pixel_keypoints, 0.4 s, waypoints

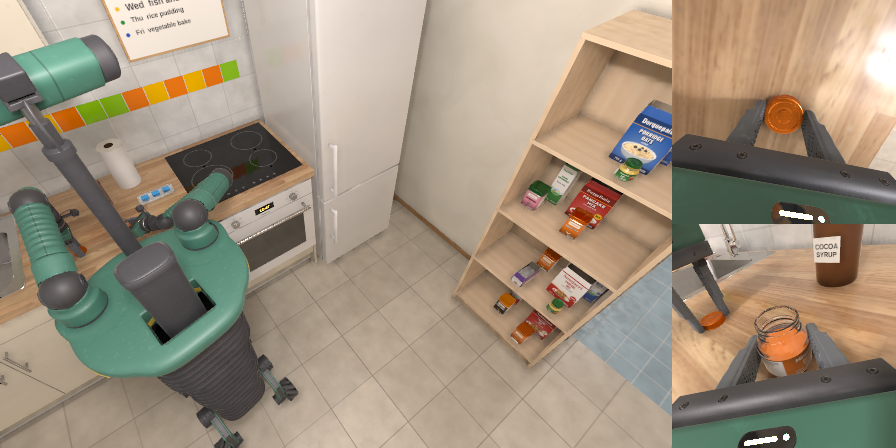R -969 16 1580, -92 11 36, 17 -74 65, 59. L -1116 113 1510, 1 66 75, 63 58 -52, 49. Base. Camera 1226, 0 -66 -76

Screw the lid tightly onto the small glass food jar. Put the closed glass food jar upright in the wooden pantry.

R304499488280512491289495486 L225503487244537490240525486
